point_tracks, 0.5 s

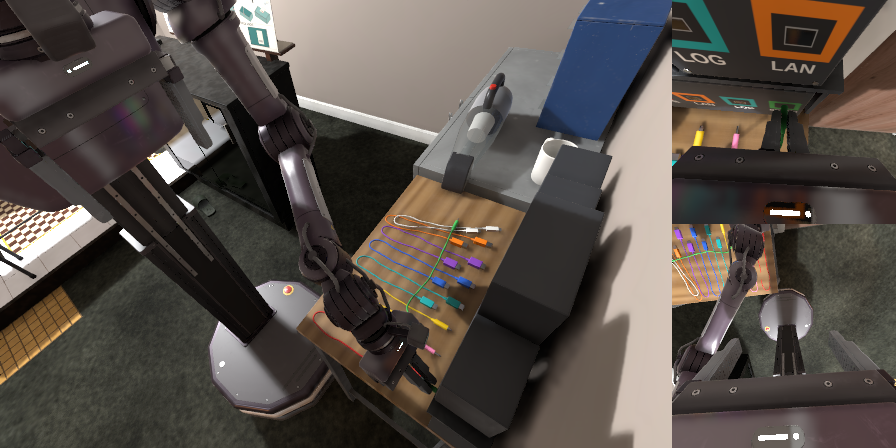R -184 -55 317, 15 62 77, -61 67 -42, 110. L 152 268 537, 63 72 29, -59 68 -43, 7. Base. Camera 676, -16 -62 -77
0: (49.2, 41.0, 0.224)
1: (202.4, 132.5, 0.344)
2: (90.4, 211.0, 0.290)
10: (383.8, 337.0, 0.502)
11: (421.1, 388.1, 0.531)
12: (428.5, 373.8, 0.543)
base: (0.000, 0.000, 0.000)

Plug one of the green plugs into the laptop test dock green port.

0: (49.3, 40.6, 0.225)
1: (202.2, 132.2, 0.344)
2: (90.1, 210.4, 0.290)
10: (383.9, 336.7, 0.501)
11: (419.7, 390.8, 0.528)
12: (430.2, 370.6, 0.544)
